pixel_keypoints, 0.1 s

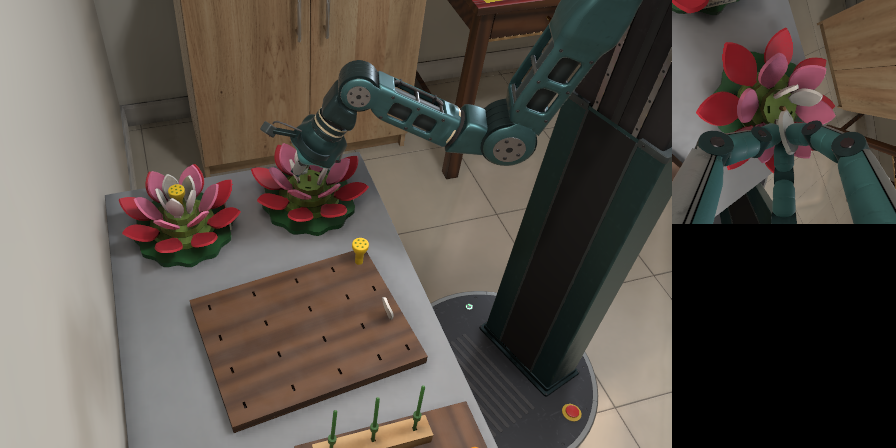R -51 -125 1307, -20 19 96, 60 -76 27, 5, tips 0 -10 151, 9 5 151, -9 5 151. Base. Camera 1057, 3 -68 -74

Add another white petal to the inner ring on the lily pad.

R476357511469404508475395507t500503498i494494496m503499499 B500500500
